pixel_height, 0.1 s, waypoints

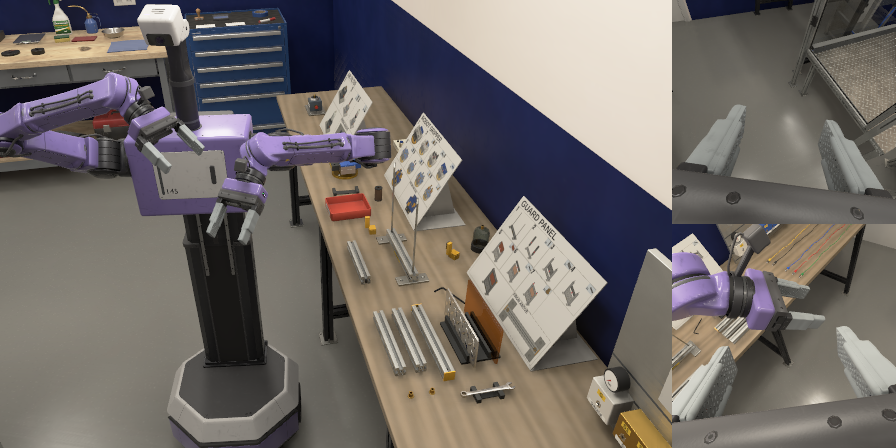R -356 579 1181, 70 57 -43, -53 0 -85, 94. L -250 710 1062, -31 57 -76, -93 0 38, 69. Base. Camera 1138, -1 54 84, 100 2 0

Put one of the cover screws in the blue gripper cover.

R181155560500501500500 L227233429500499500500 B417499507
